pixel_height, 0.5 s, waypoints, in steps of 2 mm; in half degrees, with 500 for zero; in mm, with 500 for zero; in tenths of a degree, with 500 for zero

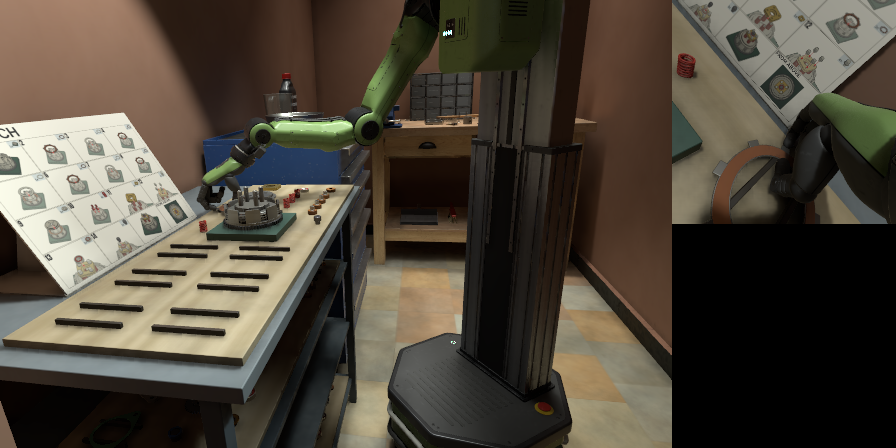R -308 287 1027, -7 100 -1, -98 -7 -21, 7, tips 17 30 107, 18 61 108, 6 43 74, -10 40 66. Base. Camera 1121, -1 31 95, 100 5 0

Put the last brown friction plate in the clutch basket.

R219210417500500500493t501504498i501495498m500500495r500500495 B500500500
